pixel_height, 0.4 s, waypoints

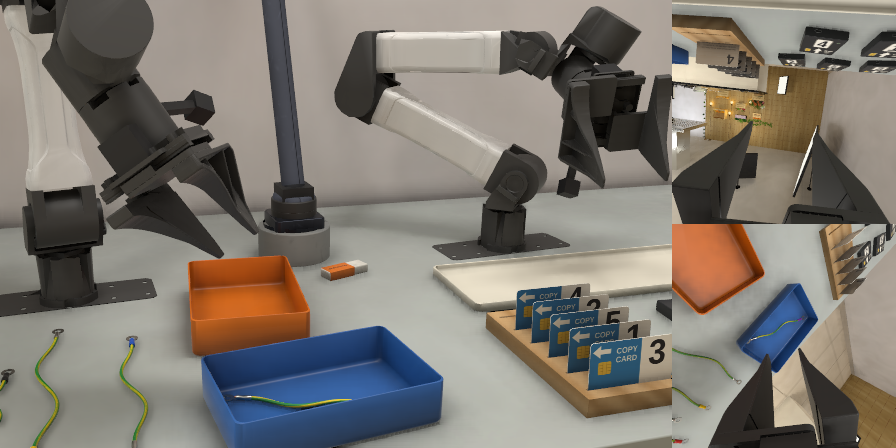R -89 190 605, 57 81 -12, 82 -58 -4, 35. L 348 187 840, 13 30 -94, 99 -8 11, 75. Camera 336, 0 28 96, 100 -1 0

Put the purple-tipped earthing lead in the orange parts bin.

R295263125470436519486 L630174149
